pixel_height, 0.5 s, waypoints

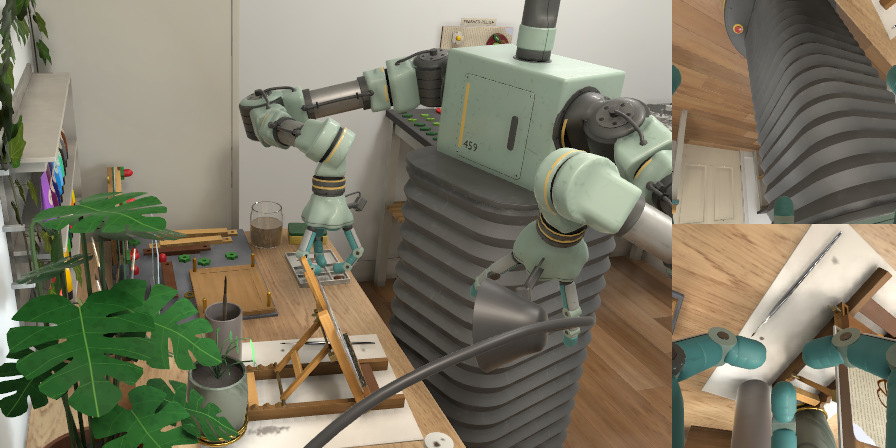R 18 611 1124, 2 99 -15, 29 -15 -95, 28, tips 0 -22 133, 19 11 133, -19 11 133. L 317 484 859, 8 88 47, -100 5 8, 142, tips 0 82 147, 71 -41 147, -71 -41 147. Base. Camera 763, 3 42 91, 100 -6 0

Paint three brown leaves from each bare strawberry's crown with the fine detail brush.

R325305086500501500501t500500500i500500500m500500500 L534292279 B500500500
